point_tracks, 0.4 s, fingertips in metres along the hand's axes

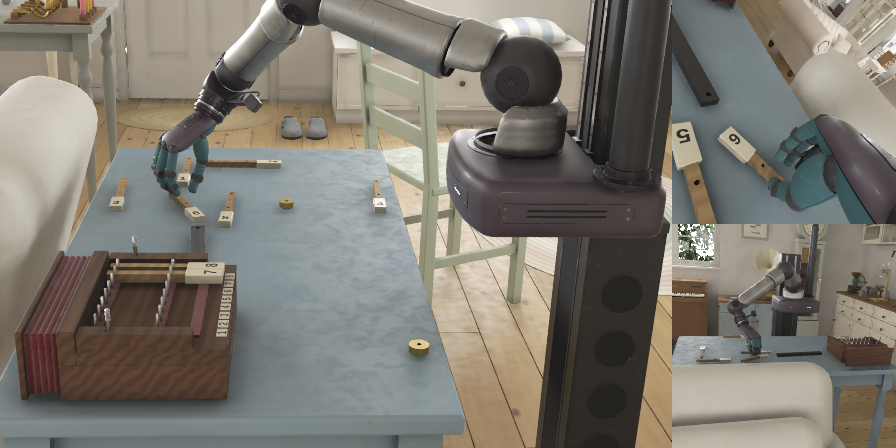R -279 -68 1844, -8 94 32, -78 14 -60, 20, tips 15 29 124, 21 64 125, 4 64 125, -12 64 122, -27 67 109. Base. Camera 1431, 2 -93 -36
0: (184.6, 122.1, 1.805)
1: (192.3, 184.8, 1.856)
2: (173.1, 187.4, 1.832)
3 thumb: (0.015, 0.029, 0.124)
4 index: (0.021, 0.064, 0.125)
5 middle: (0.004, 0.064, 0.125)
6 ring: (-0.012, 0.064, 0.122)
7 little: (-0.027, 0.067, 0.109)
base: (0.000, 0.000, 0.000)

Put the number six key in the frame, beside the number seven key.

0: (184.3, 130.6, 1.810)
1: (191.7, 193.0, 1.860)
2: (173.2, 195.6, 1.837)
3 thumb: (0.015, 0.031, 0.124)
4 index: (0.021, 0.062, 0.125)
5 middle: (0.004, 0.062, 0.125)
6 ring: (-0.012, 0.063, 0.122)
7 little: (-0.027, 0.065, 0.109)
